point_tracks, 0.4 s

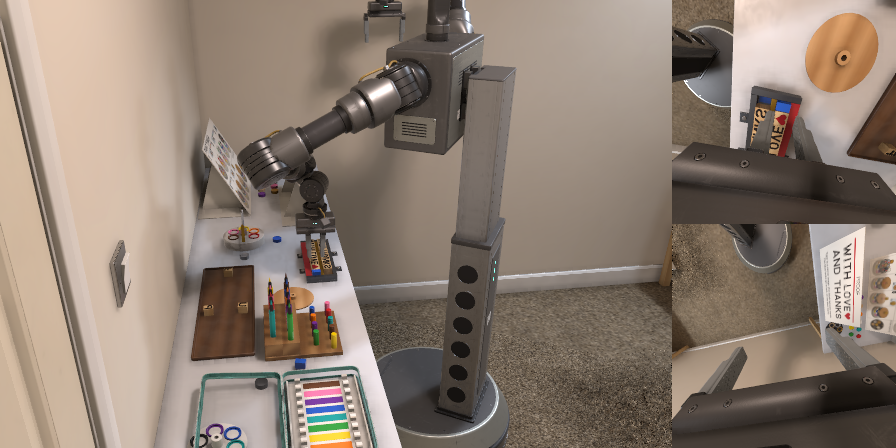R 166 -643 2118, 1 90 43, -99 6 -10, 110. L -59 84 1789, 1 90 43, -99 6 -11, 27. Base. Camera 1706, -1 -91 -42
0: (383.8, 0.8, 2.067)
1: (401.4, 36.9, 2.125)
2: (364.4, 38.0, 2.111)
10: (314.0, 214.3, 1.738)
11: (306.9, 252.1, 1.787)
12: (322.8, 251.1, 1.792)
base: (0.000, 0.000, 0.000)

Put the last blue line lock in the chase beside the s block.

0: (383.8, 0.8, 2.067)
1: (401.3, 37.0, 2.125)
2: (364.4, 38.1, 2.112)
10: (313.4, 195.1, 1.714)
11: (306.2, 234.1, 1.762)
12: (322.3, 233.2, 1.767)
